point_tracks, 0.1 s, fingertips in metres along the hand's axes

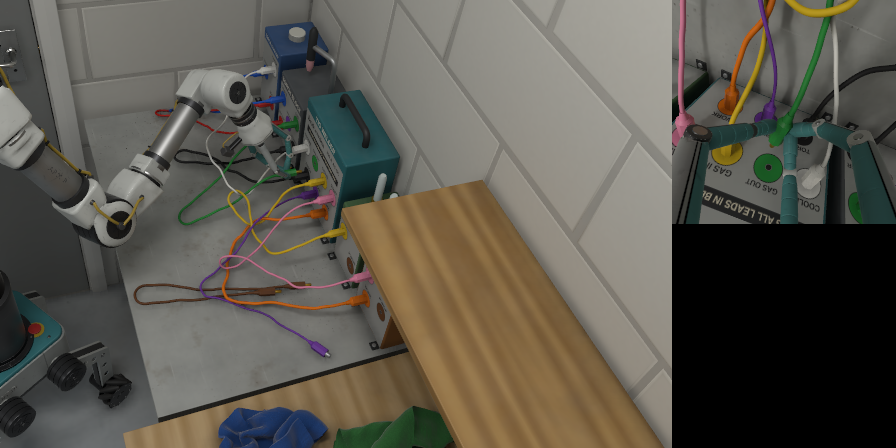R -120 -128 1747, 38 52 76, -20 -76 62, 9, tips 0 -14 200, 7 8 200, 0 8 198. Base. Camera 1372, 13 -65 -75
0: (262.0, 139.0, 1.655)
1: (285.8, 174.1, 1.738)
2: (283.9, 165.4, 1.756)
3 thumb: (0.000, -0.014, 0.200)
4 index: (0.007, 0.008, 0.200)
5 middle: (0.000, 0.008, 0.198)
base: (0.000, 0.000, 0.000)

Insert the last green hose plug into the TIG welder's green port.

0: (271.4, 134.3, 1.652)
1: (297.5, 174.1, 1.726)
2: (289.6, 152.5, 1.769)
3 thumb: (0.000, 0.023, 0.183)
4 index: (-0.032, -0.019, 0.175)
5 middle: (0.035, -0.020, 0.175)
